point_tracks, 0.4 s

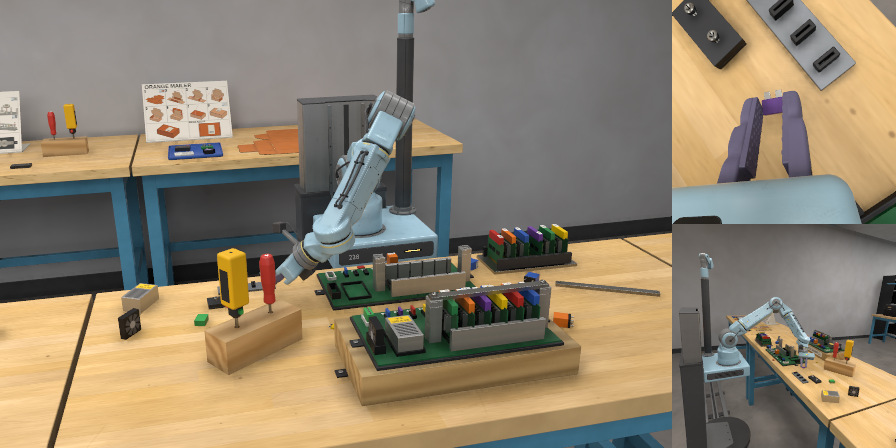R -141 129 1568, -71 56 43, 29 -33 90, 18. Base. Camera 686, -2 -94 -33
0: (310.7, 249.8, 1.517)
1: (272.8, 280.4, 1.551)
2: (278.6, 274.0, 1.585)
base: (0.000, 0.000, 0.000)

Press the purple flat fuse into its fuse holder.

0: (315.6, 217.3, 1.537)
1: (294.7, 260.9, 1.572)
2: (296.5, 257.7, 1.591)
